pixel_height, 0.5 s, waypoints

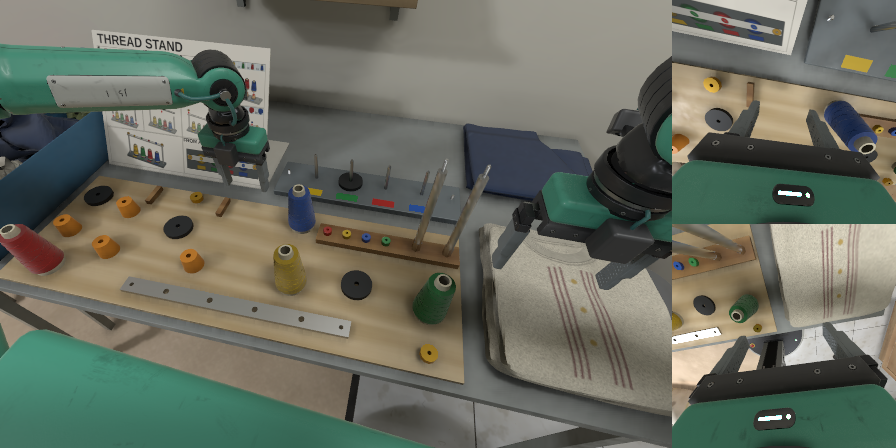R 263 321 204, 0 100 0, 97 0 -23, 110. L -179 443 481, 0 100 0, 98 0 -21, 70. Base. Head 15 50. Camera 537, 1 77 64, 100 -1 0

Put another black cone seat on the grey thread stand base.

R552266216 L169213057500500500500 B500500500 E499500
